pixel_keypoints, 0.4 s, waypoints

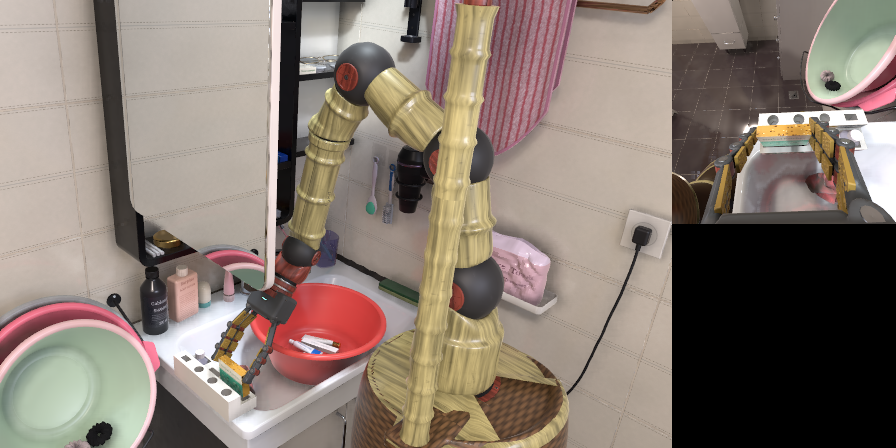R -210 296 1261, -49 87 -10, -71 -33 62, 80. Camera 971, 6 -91 -40

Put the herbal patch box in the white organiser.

R428636501413727503387696500
